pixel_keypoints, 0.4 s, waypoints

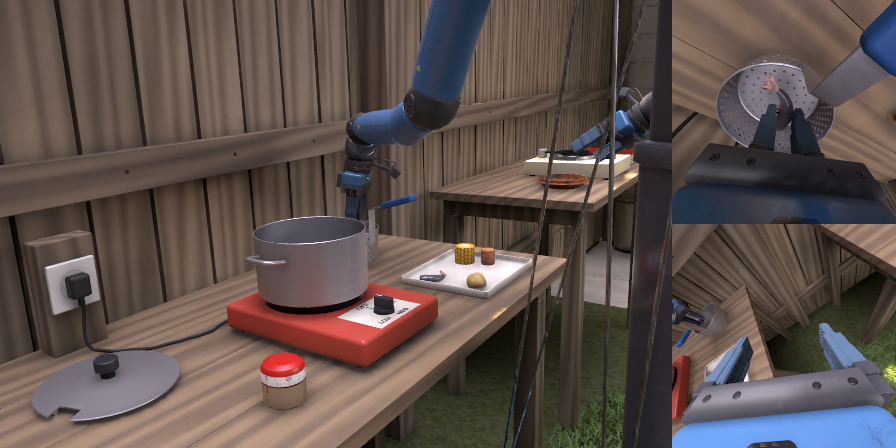R 625 -180 1447, -59 47 66, 79 14 60, 94. L 40 -10 1437, -10 95 28, -32 24 -92, 23. Base. Camera 423, -6 -97 -23

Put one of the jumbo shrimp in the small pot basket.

R795348500 L521454510514526512518521507 B500500500
